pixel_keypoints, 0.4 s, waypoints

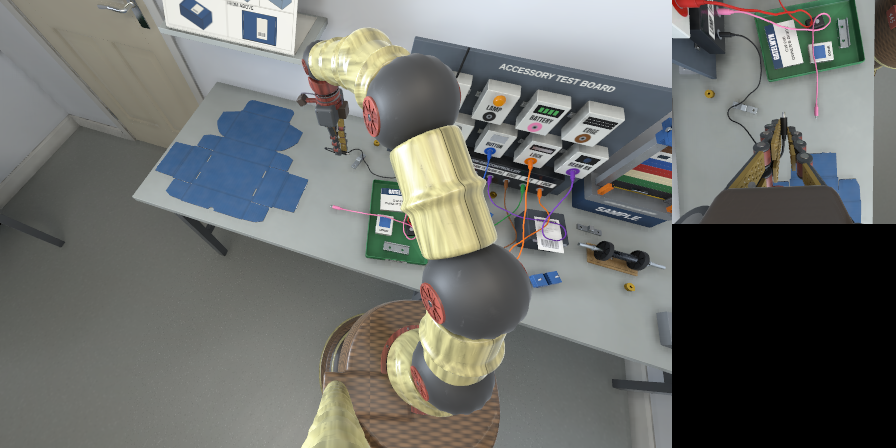R 9 -239 900, 16 50 85, -30 85 -44, 10. Base. Camera 907, 0 -43 -90

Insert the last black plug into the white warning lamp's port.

R515259353521318371521324373 B500500500
